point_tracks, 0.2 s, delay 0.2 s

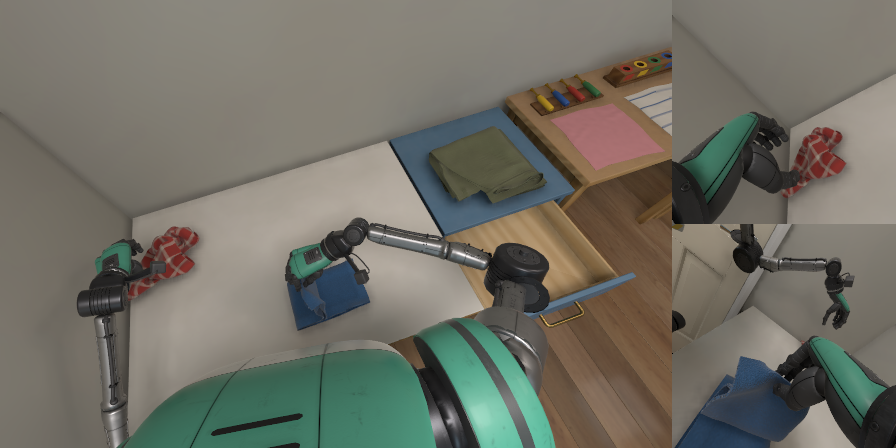R -93 157 822, -25 60 76, -91 12 -39, 5, tips 15 32 124, 22 52 126, 2 52 128, -13 49 122, -28 49 109. L -489 94 802, -9 24 97, 50 85 -17, 47, tips 15 -16 125, 21 -77 125, 4 -78 125, -13 -78 122, -28 -80 109. Base. Camera 1714, -9 -51 -86
0: (307.7, 260.2, 0.731)
1: (303.8, 283.0, 0.827)
2: (294.3, 284.9, 0.817)
3: (0.015, 0.032, 0.124)
4: (0.022, 0.052, 0.126)
5: (0.002, 0.052, 0.128)
6: (-0.013, 0.049, 0.122)
7: (-0.028, 0.049, 0.109)
10: (112.7, 253.4, 0.686)
11: (145.9, 272.2, 0.797)
12: (135.4, 248.9, 0.808)
13: (0.015, -0.016, 0.125)
14: (0.021, -0.077, 0.125)
15: (0.004, -0.078, 0.125)
16: (-0.013, -0.078, 0.122)
17: (-0.028, -0.080, 0.109)
base: (0.000, 0.000, 0.000)

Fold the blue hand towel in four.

0: (300.2, 261.1, 0.720)
1: (296.8, 283.9, 0.816)
2: (289.2, 285.5, 0.808)
3: (0.021, 0.073, 0.103)
4: (0.018, 0.025, 0.113)
5: (0.006, 0.035, 0.118)
6: (-0.013, 0.047, 0.121)
10: (112.7, 253.4, 0.686)
11: (145.9, 272.2, 0.797)
12: (135.4, 249.0, 0.808)
15: (0.004, -0.078, 0.126)
16: (-0.013, -0.077, 0.122)
17: (-0.028, -0.080, 0.110)
